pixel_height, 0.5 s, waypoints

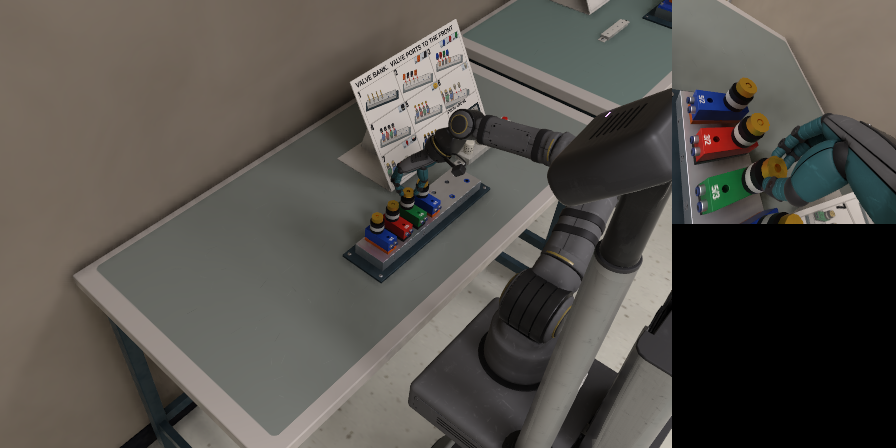R 168 1051 1138, -1 100 -2, -99 -1 12, 18, tips 12 25 104, 20 56 105, 5 55 105. Base. Camera 1173, 0 71 70, 100 0 0

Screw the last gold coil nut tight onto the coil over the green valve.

R408191121501611497485t500515495i499493498m500495498
